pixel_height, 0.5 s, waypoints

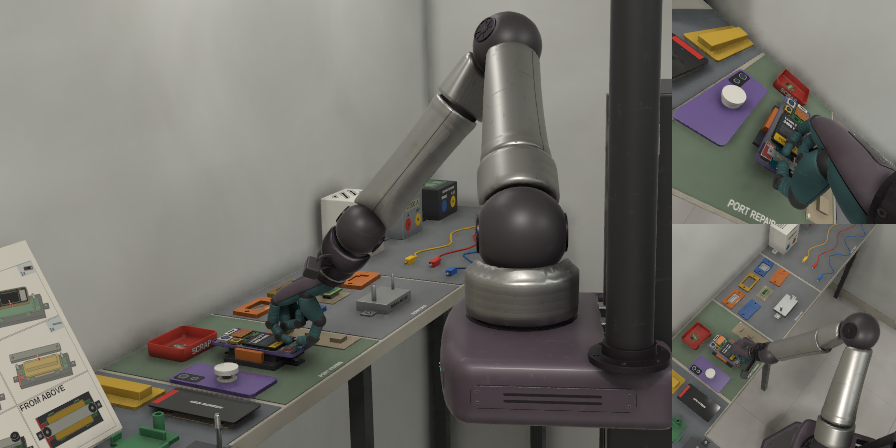R -92 611 1669, -3 100 2, -87 -4 50, 1, tips 18 35 106, 18 58 109, 6 43 64, -10 41 57, -22 41 52. Camera 638, -1 24 97, 100 4 0

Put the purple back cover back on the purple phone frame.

R294330054500500500534t496476507i497525505m500500507r500499504l501497504
